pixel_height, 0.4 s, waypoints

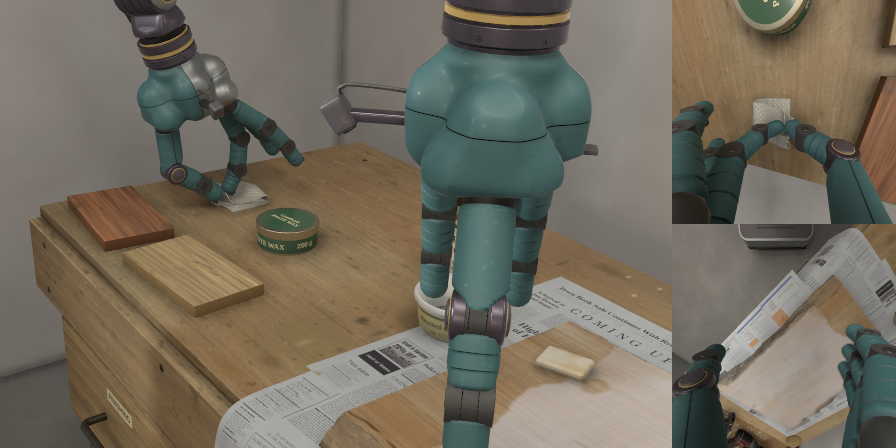R 116 365 615, 0 100 0, 17 0 99, 202, tips 0 -119 232, 37 116 235, 0 116 235, -37 116 235. L -178 560 1438, 27 94 18, -79 33 -51, 0, tips 0 15 232, 37 -128 231, 0 -12 236, -37 -124 232. Camera 598, 1 40 92, 100 -3 0

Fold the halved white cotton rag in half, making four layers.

R472340234500500500500 L221181039500500500508t500503500i500466478m500496498r500464478
